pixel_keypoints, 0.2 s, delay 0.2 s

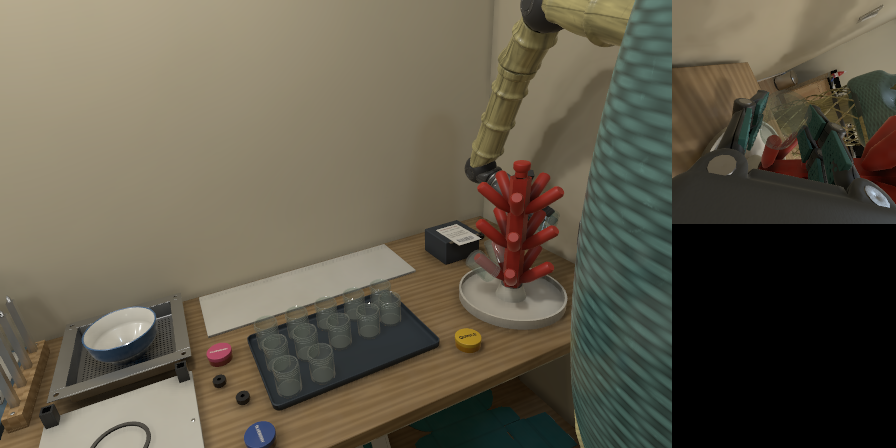R 523 -14 1104, 49 63 -61, -52 -35 -78, 50. Camera 673, -9 -90 -42

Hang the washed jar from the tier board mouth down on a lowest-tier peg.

R671453498708500493704487500
